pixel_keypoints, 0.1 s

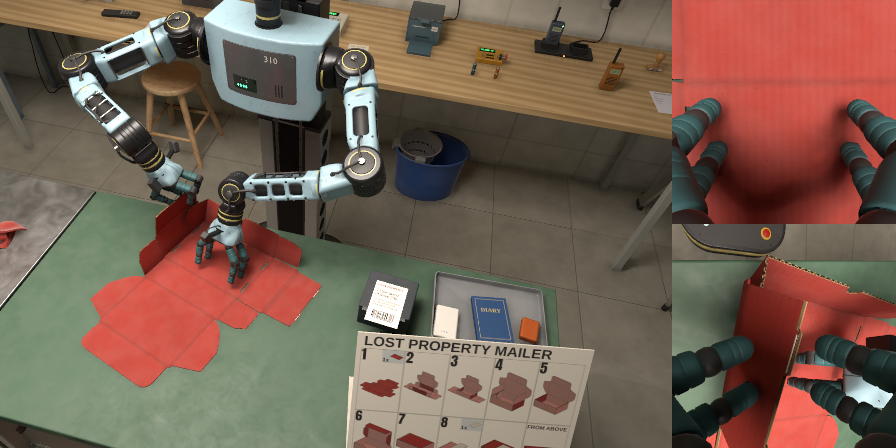R -375 -59 1294, 37 62 69, 90 -7 -43, 36, tips 19 -26 110, 19 27 111, -19 26 111, -19 -26 110. L -294 107 1290, -27 87 42, -84 -42 33, 90, tips 19 53 131, 19 -53 131, -19 -54 131, -19 54 131. Base. Camera 1882, 5 -67 -74

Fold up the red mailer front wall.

R320408499341461496358457498t500499500i500500500m500500500r500500500 L392505508368552506398579509t500500500i500500500m500518502r500503500 B500500500
